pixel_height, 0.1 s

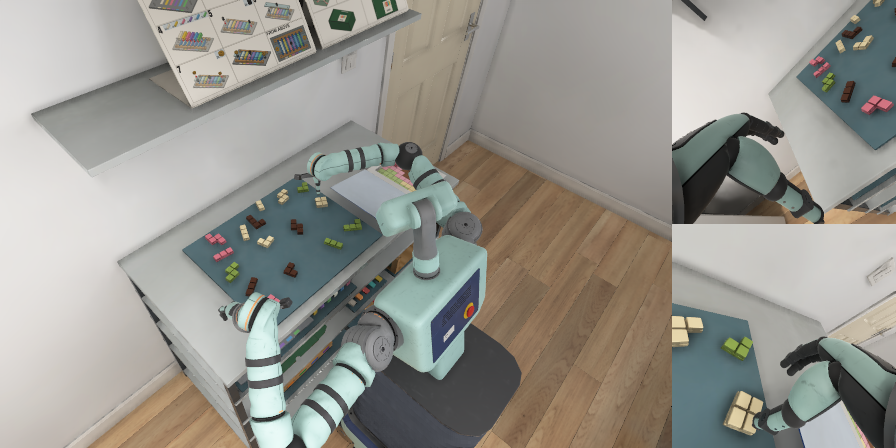R -29 1040 1135, -1 100 3, 4 -3 100, 60, tips 13 4 105, 17 77 106, 3 76 105. L -201 938 510, 0 100 0, 79 0 -61, 81, tips 13 10 103, 18 -89 104, 3 -90 105. Base. Camera 1134, 2 74 67, 100 -3 0

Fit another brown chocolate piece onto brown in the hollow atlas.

R308192094498494499499t500499500i500499500 B500500500
